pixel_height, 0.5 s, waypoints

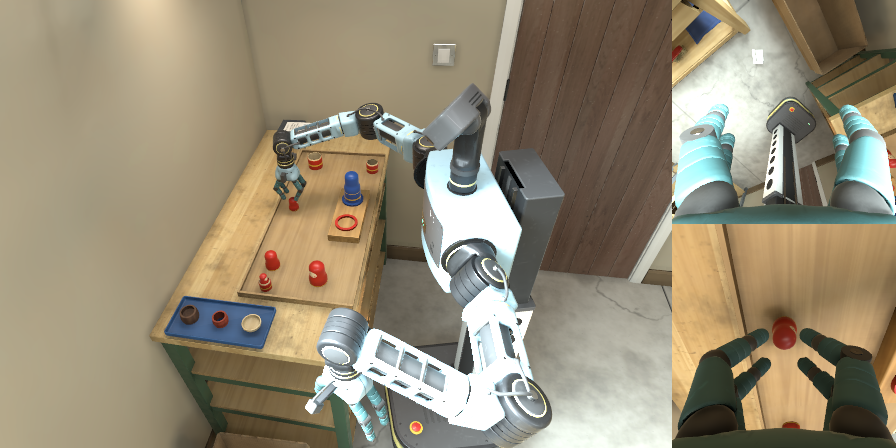R -242 1056 1311, -1 100 0, 97 0 -23, 31, tips 19 -23 131, 19 24 131, -19 23 131, -19 -23 131. L -33 828 398, 0 100 0, -72 0 69, 112, tips 19 66 131, 19 -66 131, -19 -66 131, -19 66 131. Base. Camera 1139, -5 68 73, 100 7 0

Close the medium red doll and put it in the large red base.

R292199052500500500482t500509500i500491500m500493500r500509500 L350402310500500500500 B500500500
